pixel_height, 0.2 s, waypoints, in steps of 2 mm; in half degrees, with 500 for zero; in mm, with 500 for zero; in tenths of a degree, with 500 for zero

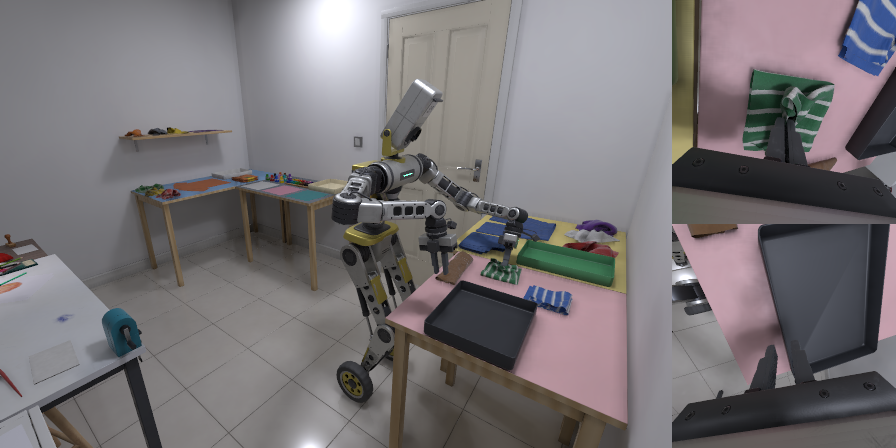R 339 518 968, 16 98 -14, 76 -21 -62, 20. L 693 630 1224, -26 90 -34, -52 -43 -74, 2. Base. Camera 1429, -1 34 94, 100 2 0

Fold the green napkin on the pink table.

R440269456500500500500 L504263397498500502498 B500500500
